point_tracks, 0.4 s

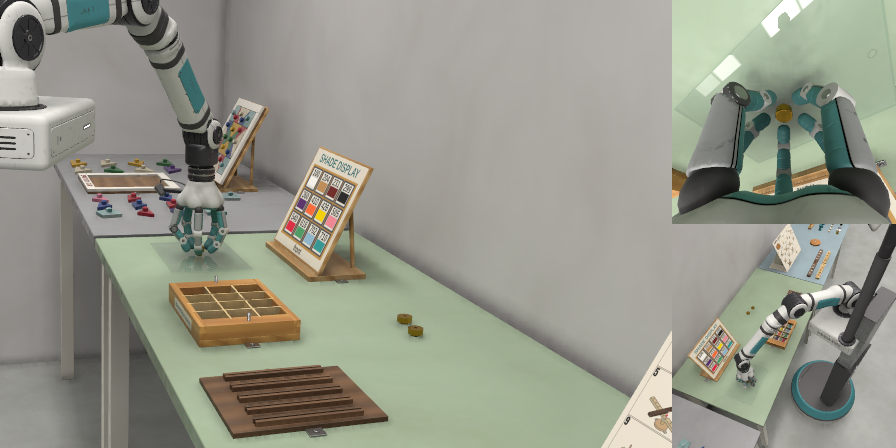R -306 48 2072, -6 98 21, 93 -3 37, 39, tips 0 -28 146, 27 -9 146, 16 22 147, -16 22 147, -25 -8 147. Base. Camera 1394, 6 -98 -21
0: (199.9, 191.7, 2.047)
1: (185.5, 244.8, 2.061)
2: (211.4, 243.9, 2.083)
3: (0.000, -0.028, 0.146)
4: (0.027, -0.009, 0.146)
5: (0.016, 0.022, 0.147)
6: (-0.016, 0.022, 0.147)
7: (-0.025, -0.008, 0.147)
base: (0.000, 0.000, 0.000)

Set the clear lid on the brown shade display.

0: (199.6, 194.5, 2.048)
1: (188.2, 247.5, 2.065)
2: (208.6, 246.7, 2.082)
3: (0.000, -0.025, 0.146)
4: (0.023, -0.008, 0.146)
5: (0.015, 0.020, 0.147)
6: (-0.014, 0.021, 0.146)
7: (-0.024, -0.008, 0.147)
